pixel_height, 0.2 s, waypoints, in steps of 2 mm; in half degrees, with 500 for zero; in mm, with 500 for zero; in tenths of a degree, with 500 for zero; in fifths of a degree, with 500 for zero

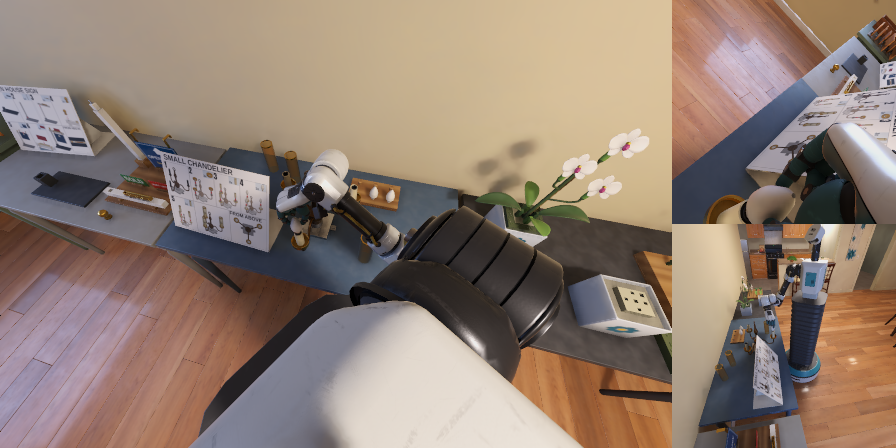R -121 563 368, -1 100 0, -100 -1 1, 15, tips 13 25 125, 16 66 125, 6 45 69, -10 42 62, -21 41 56. Base. Head -44 57. Camera 1547, 0 84 54, 100 0 0

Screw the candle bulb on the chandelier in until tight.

R294221492500500500502t503498499i499503500m500500499l500500500 B500500500
